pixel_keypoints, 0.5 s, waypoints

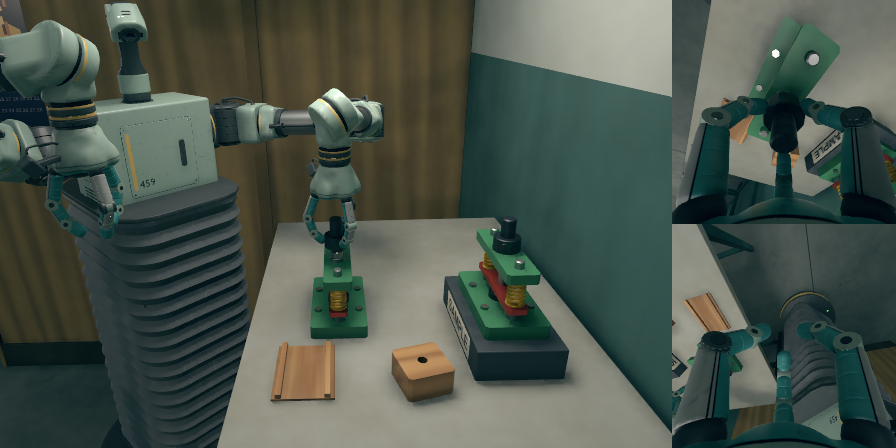R -355 2 736, 3 92 38, -71 -25 66, 35, tips 0 -26 146, 22 13 147, -22 13 146. L 1 24 972, 2 92 39, 49 -35 80, 40, tips 0 28 146, 25 -15 146, -23 -13 146. Base. Camera 563, -3 -92 -38

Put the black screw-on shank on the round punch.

R245383500272507498256493502t500501500i500500500m500500500 L498434506506516496495527508t500473487i467520479m533520478 B500500500
